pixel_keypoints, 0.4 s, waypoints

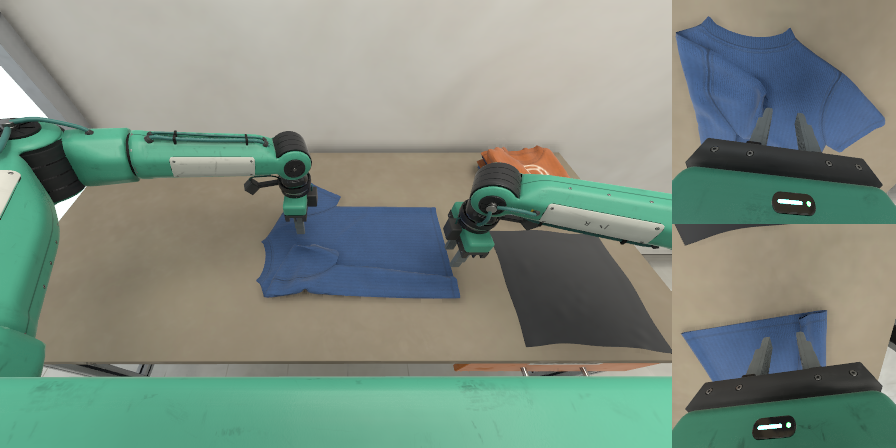R 271 69 625, 0 61 79, 0 79 -61, 37. L -88 -3 684, 0 62 79, 0 -79 62, 34. Base. Head 0 52. Camera 1408, 0 -61 -79

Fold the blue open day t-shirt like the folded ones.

R622429627602468607607493613 L465390620470433601469453606 B500500500
